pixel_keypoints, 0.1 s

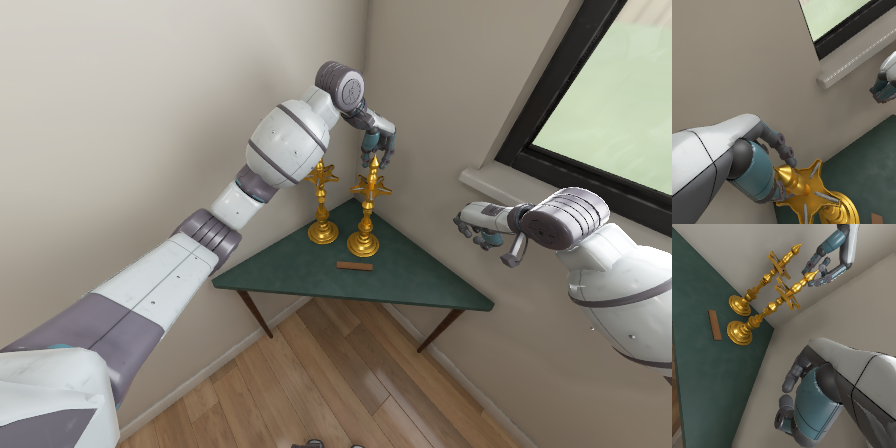R 375 39 646, 30 50 81, -49 -65 58, 0, tips 24 45 133, 27 71 136, 9 55 93. L 114 -184 704, 0 67 74, -81 44 -39, 4, tips 5 -40 154, 40 -73 155, 9 -55 87. Base. Head 6 48. Camera 804, 0 -67 -74

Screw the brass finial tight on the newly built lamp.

R644485501t500500500i500500500m500500500 L543347502535408505539406500t495500500i505498500m500500499 B500500500 E500500
